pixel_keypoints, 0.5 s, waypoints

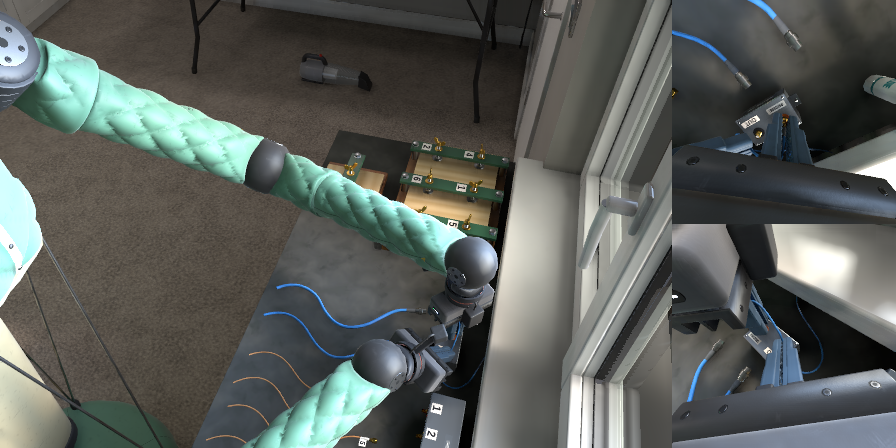R 204 242 1177, 65 6 76, 59 59 -55, 1. L 226 205 1218, 0 68 74, 87 -36 33, 7. Camera 1931, 0 -68 -73

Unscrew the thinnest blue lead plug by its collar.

R572703500603685501613699498 L626604499628660494605657504
